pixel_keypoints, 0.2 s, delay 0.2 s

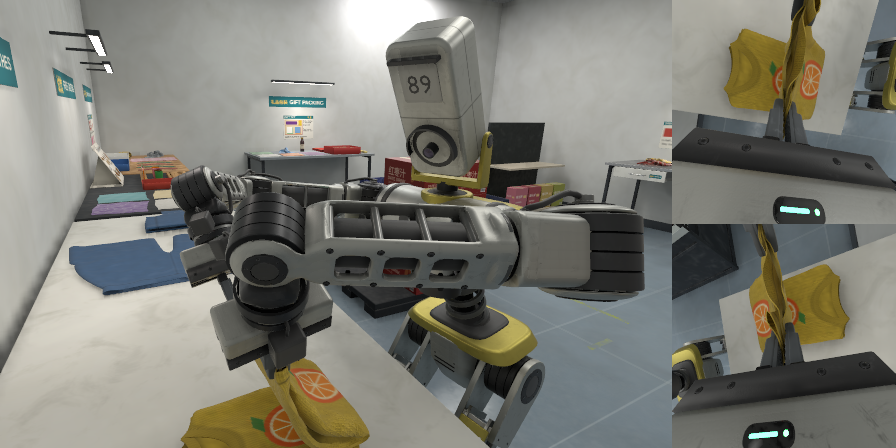R -127 136 567, 40 90 -16, -86 32 -39, 6. L -70 164 463, -7 73 68, 87 -29 40, 5. Base. Camera 1295, 1 -96 -27

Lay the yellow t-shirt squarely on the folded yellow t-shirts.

R362557489401665490387675493 L407666486427740489410752493 B500500500
